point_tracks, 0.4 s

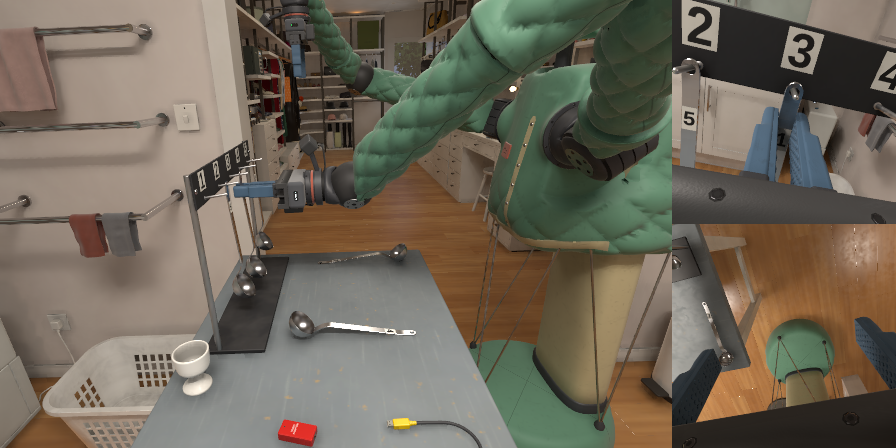R -97 -408 980, 4 93 35, 1 -36 93, 110. L -176 -63 680, -100 4 0, -1 -35 94, 11. Camera 405, -4 -93 -35
0: (295.4, 21.5, 0.938)
1: (296.5, 70.9, 0.920)
2: (301.3, 72.5, 1.041)
10: (304.8, 186.2, 0.680)
11: (242.6, 187.0, 0.694)
12: (238.8, 191.4, 0.665)

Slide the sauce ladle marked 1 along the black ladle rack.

0: (295.6, 21.4, 0.938)
1: (296.6, 70.7, 0.919)
2: (301.4, 72.4, 1.041)
10: (326.7, 182.4, 0.675)
11: (263.1, 183.8, 0.685)
12: (261.3, 186.6, 0.666)
